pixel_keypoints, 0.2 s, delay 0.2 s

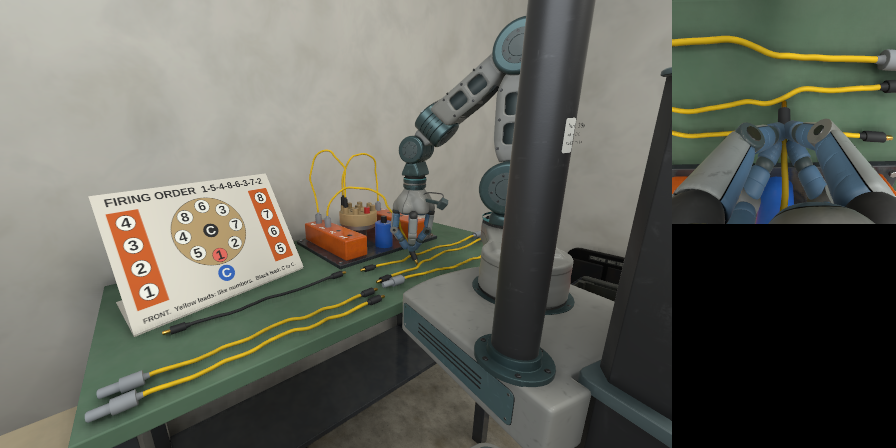R 215 55 855, 3 95 30, -97 -4 23, 4, tips 0 -8 160, 11 0 160, 0 16 159, -15 0 159. Base. Camera 355, -5 -96 -27

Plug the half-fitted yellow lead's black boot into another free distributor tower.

R574462503575524504570523502t500511494i486500493m500489495r511500495 B500500500
